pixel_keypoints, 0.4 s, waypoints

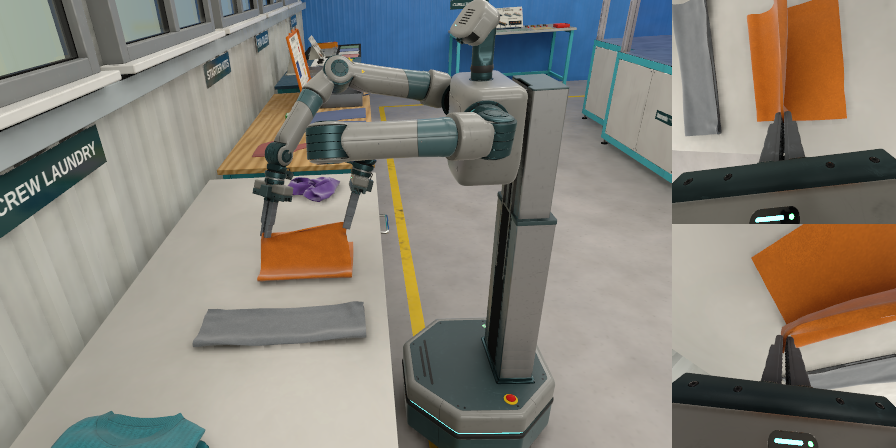R -228 31 1539, -18 97 15, 82 24 -52, 6. L 35 2 1523, -25 94 22, -2 -23 97, 3. Base. Camera 1632, -6 -89 -46

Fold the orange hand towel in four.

R436462511426513513434517510 L520450513510501510510503516 B500500500
